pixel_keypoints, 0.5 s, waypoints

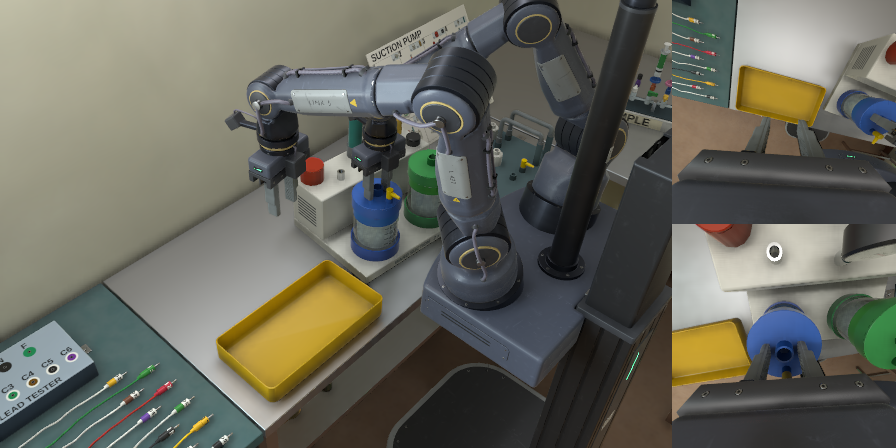R 88 -74 1490, 0 75 66, 77 -43 48, 38. L -95 -40 1244, 1 75 66, 56 -55 62, 39. Base. Camera 1121, 0 -75 -66

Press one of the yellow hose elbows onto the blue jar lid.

R543390508531465507550449507 L443383499 B500500500
